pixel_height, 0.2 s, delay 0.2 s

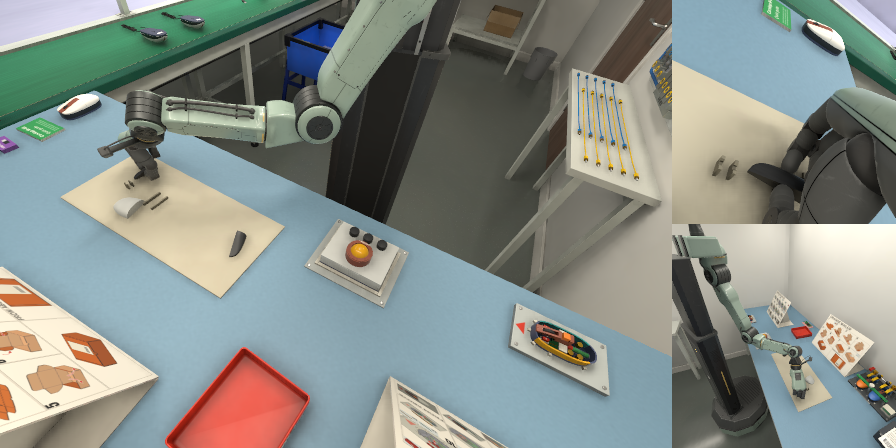R -438 610 643, 0 100 0, -71 0 71, 5, tips 23 38 128, 24 72 131, 8 52 81, -13 49 73. Base. Camera 621, 9 76 64, 99 -11 0

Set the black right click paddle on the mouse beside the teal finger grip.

R144165034500500500495t500503499i501497499m500501498r500501498 B500500500
